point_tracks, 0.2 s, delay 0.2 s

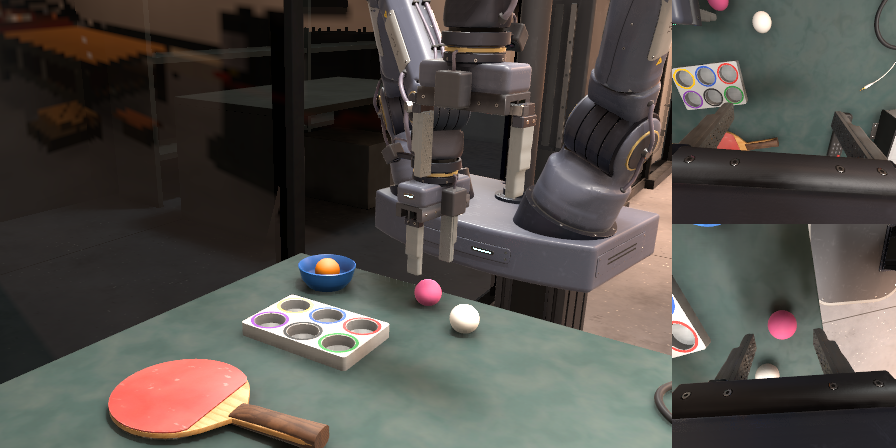R 139 51 962, 0 95 31, 72 -22 66, 64. L 142 -54 718, -1 95 31, 70 23 -68, 110. Camera 418, 1 -95 -31
0: (434.0, 178.7, 0.925)
1: (411.5, 265.5, 0.935)
2: (447.1, 251.1, 0.990)
10: (473.0, 61.3, 0.681)
11: (517.7, 185.1, 0.674)
12: (418.6, 164.1, 0.763)

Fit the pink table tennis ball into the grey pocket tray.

0: (432.0, 199.2, 0.934)
1: (409.9, 285.1, 0.943)
2: (445.2, 269.9, 0.998)
10: (473.1, 61.4, 0.681)
11: (517.8, 185.1, 0.674)
12: (418.7, 164.1, 0.763)
